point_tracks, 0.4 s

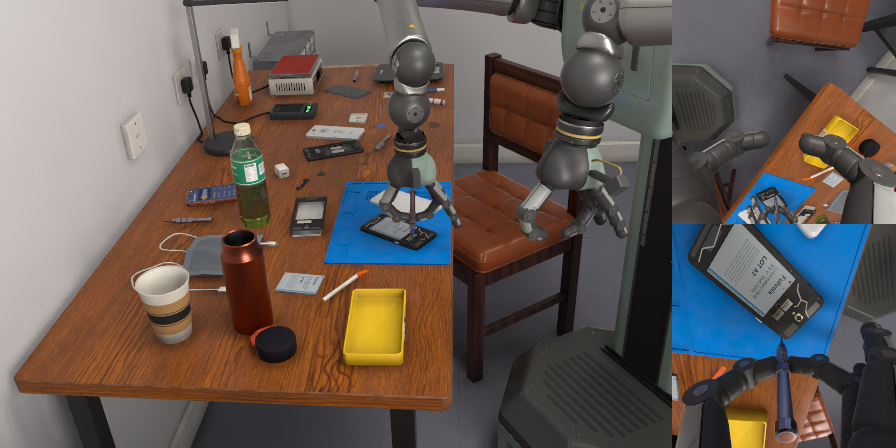R 150 -6 1406, 9 87 49, 99 -12 3, 5, tips 0 -13 129, 23 81 144, 0 10 131, -23 81 144. L 309 21 1030, -9 90 42, -92 9 -37, 26, tips 0 23 129, 23 -102 129, 0 -21 131, -23 -102 129. Base. Camera 770, -8 -87 -49
0: (410.2, 163.9, 1.347)
1: (406.0, 220.6, 1.406)
2: (418.8, 219.1, 1.407)
3: (0.000, -0.013, 0.129)
4: (0.023, 0.081, 0.144)
5: (0.000, 0.010, 0.131)
6: (-0.023, 0.081, 0.144)
10: (571.0, 158.4, 0.980)
11: (538.8, 239.1, 1.022)
12: (565.1, 236.1, 1.039)
13: (0.000, 0.023, 0.129)
14: (0.023, -0.102, 0.129)
15: (0.000, -0.021, 0.131)
16: (-0.023, -0.102, 0.129)
base: (0.000, 0.000, 0.000)

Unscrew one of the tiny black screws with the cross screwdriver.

0: (409.5, 164.4, 1.345)
1: (407.9, 218.7, 1.411)
2: (415.2, 222.1, 1.397)
3: (0.000, 0.007, 0.115)
4: (0.023, 0.082, 0.144)
5: (0.000, -0.023, 0.095)
6: (-0.023, 0.082, 0.144)
10: (571.5, 158.7, 0.979)
11: (539.2, 239.4, 1.021)
12: (565.7, 236.3, 1.039)
13: (0.000, 0.024, 0.129)
